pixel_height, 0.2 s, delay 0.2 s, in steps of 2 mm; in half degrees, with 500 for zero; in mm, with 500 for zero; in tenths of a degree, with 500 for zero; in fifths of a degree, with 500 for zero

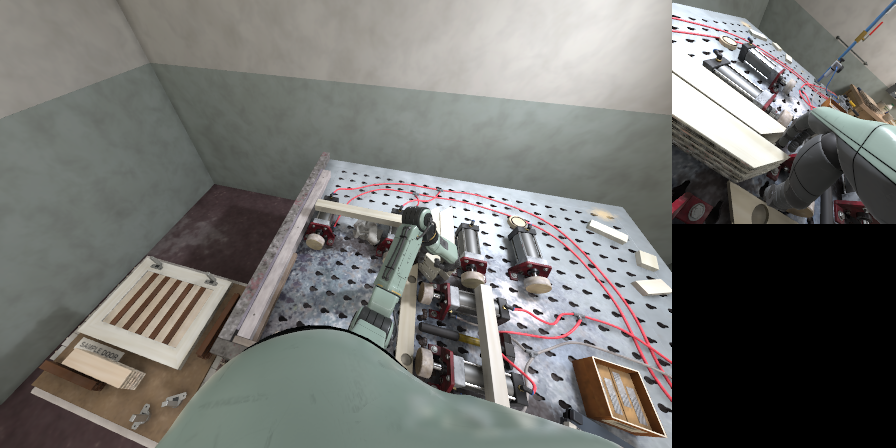R 364 733 427, 0 100 0, 96 0 -27, 70, tips 19 12 149, 31 101 150, 8 101 150, -13 48 80. Base. Head -15 50. Camera 1655, 0 77 64, 100 0 0

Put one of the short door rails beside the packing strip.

R428259454500500500499t500501500i501500500m500500500r501500500 B500500500
